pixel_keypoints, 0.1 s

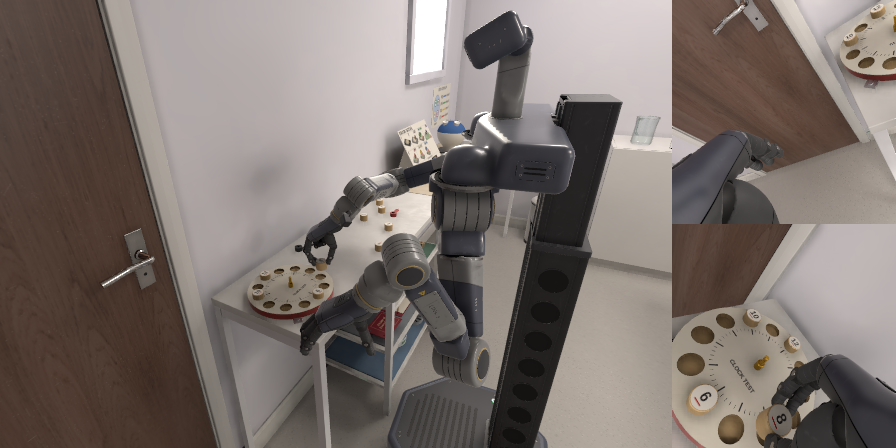R -42 106 1060, 4 90 42, -99 -2 14, 23, tips 15 29 124, 25 67 125, 7 66 125, -10 42 56, -22 42 51. L 7 231 691, 3 91 42, 97 7 -23, 96, tips 15 12 123, 21 -106 124, 4 -106 125, -13 -107 122, -28 -104 102. Base. Camera 1430, -4 -91 -42

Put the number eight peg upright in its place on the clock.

R469507464478564468468564464t503532487i497482494m499483493r499500500l501499501 L501601500 B500500500
